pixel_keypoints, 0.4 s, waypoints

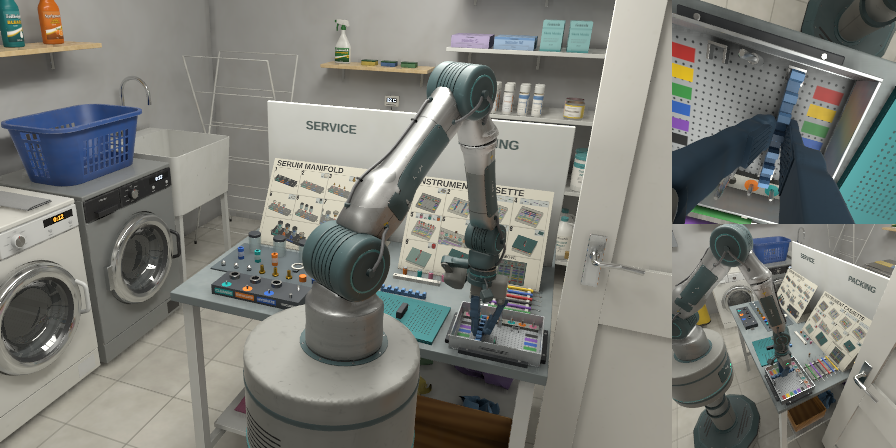R 355 263 1421, 2 94 34, -93 -11 35, 11. Base. Camera 786, 2 -93 -37

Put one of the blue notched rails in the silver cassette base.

R645593500645658502635655500 B500500500
